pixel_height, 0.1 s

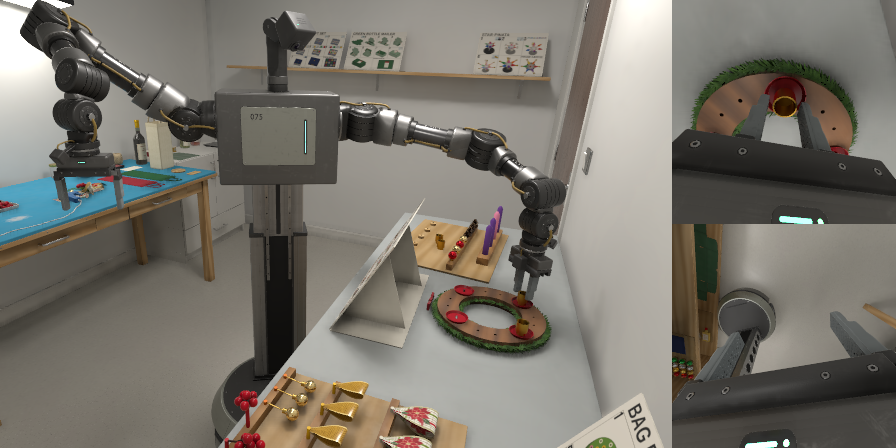R -572 331 973, 0 100 0, -99 0 -16, 110. L 545 576 1051, 0 100 0, 30 0 -95, 37. Base. Camera 645, 1 35 94, 100 -3 0

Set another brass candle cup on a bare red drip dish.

R092203314 L516278092500488500500 B500500500
